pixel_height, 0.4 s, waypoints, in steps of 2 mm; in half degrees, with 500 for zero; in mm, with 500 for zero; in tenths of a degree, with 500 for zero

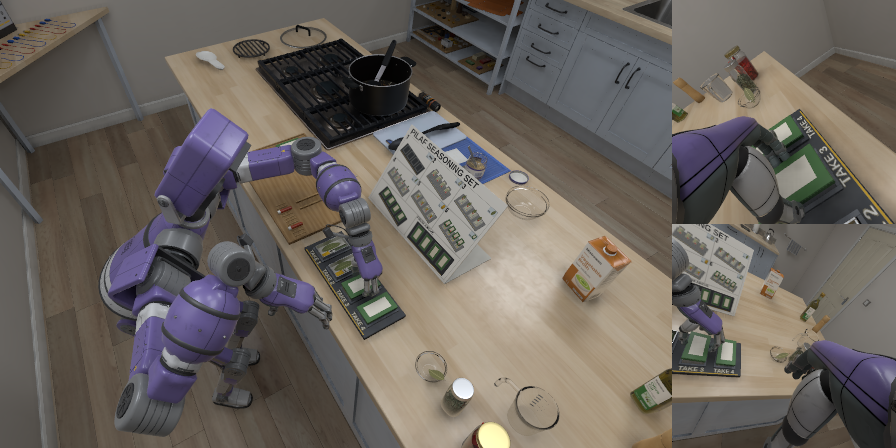R -83 783 428, 0 100 0, 100 0 -5, 96, tips 15 -12 123, 21 106 124, 4 106 125, -13 107 122. L 69 997 640, -7 100 4, -48 -7 88, 51, tips 15 -13 124, 24 -79 125, 7 -79 125, -10 -43 56. Base. Camera 1953, 0 75 66, 100 0 0

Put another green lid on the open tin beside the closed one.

R298312585 L360282476496500493486t501481497i499510499m499510498r500501500 B500500500
